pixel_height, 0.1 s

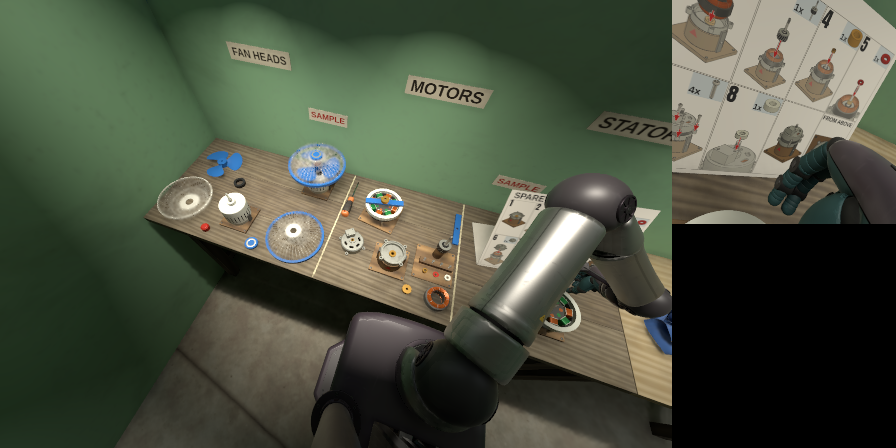R 724 745 232, -1 100 -1, 67 1 74, 17, tips 15 30 124, 23 62 126, 7 62 125, -10 40 59, -21 39 53. Base. Camera 874, 0 85 52, 100 0 0

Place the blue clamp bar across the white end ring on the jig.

R575284143501500499499t500501500i500501500m500501500r500500504l501500502 B500500500
